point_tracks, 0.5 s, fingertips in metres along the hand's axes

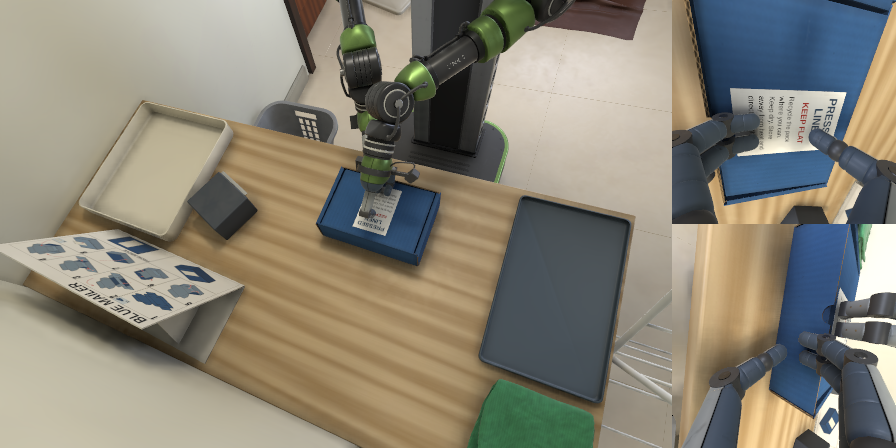R 95 -132 972, 13 97 22, -14 24 -96, 12, tips 0 -5 142, 12 24 146, -12 23 146. L 92 -44 894, 10 57 81, -41 77 -49, 48, tips 0 33 130, 12 -31 130, -12 -32 130. Base. Camera 884, -19 -39 -90
0: (368.8, 117.5, 0.945)
1: (374.7, 167.7, 0.987)
2: (374.1, 169.1, 0.956)
3 thumb: (0.000, -0.005, 0.142)
4 index: (0.012, 0.024, 0.146)
5 middle: (-0.012, 0.023, 0.146)
10: (375.3, 166.2, 0.796)
11: (370.8, 214.9, 0.877)
12: (381.8, 192.2, 0.910)
13 thumb: (0.000, 0.033, 0.130)
14 index: (0.012, -0.031, 0.130)
15 middle: (-0.012, -0.032, 0.130)
base: (0.000, 0.000, 0.000)

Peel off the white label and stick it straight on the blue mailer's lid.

0: (368.6, 118.1, 0.944)
1: (374.6, 168.3, 0.987)
2: (373.9, 169.8, 0.955)
4 index: (0.012, 0.025, 0.146)
5 middle: (-0.012, 0.026, 0.147)
10: (379.4, 159.1, 0.807)
11: (374.2, 209.0, 0.886)
12: (385.8, 184.8, 0.923)
14 index: (0.012, -0.038, 0.132)
15 middle: (-0.012, -0.037, 0.133)
